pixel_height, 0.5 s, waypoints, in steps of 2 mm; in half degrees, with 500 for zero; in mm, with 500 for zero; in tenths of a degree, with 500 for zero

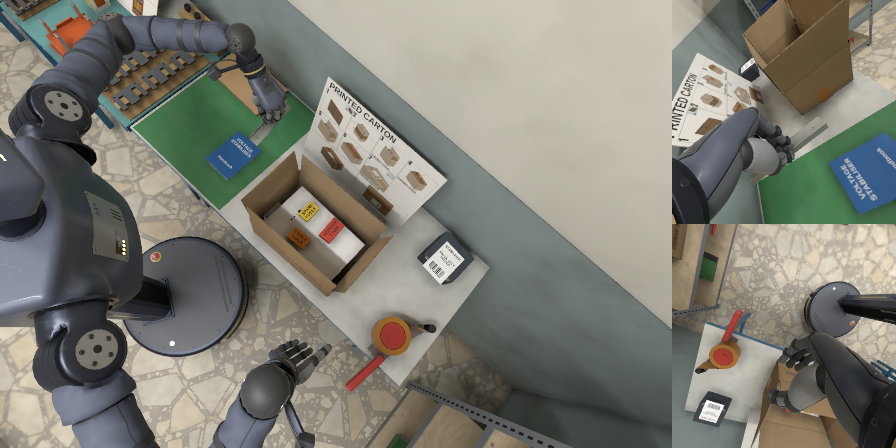R 63 797 -48, 70 57 43, -49 82 -30, 42, tips 15 18 124, 21 75 125, 4 75 125, -12 76 122, -28 78 109. L -82 938 583, -4 100 -4, -72 0 69, 0, tips 16 -40 124, 22 -51 126, 5 -50 125, -12 -48 122, -28 -49 109. Base. Camera 1969, 12 95 28, 99 -13 0

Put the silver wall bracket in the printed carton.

R317353586t500500500i500500500m500499500r500500500l500500500 L266126561498494501500t502473487i497517493m500506497r500504499l500500500 B500500500
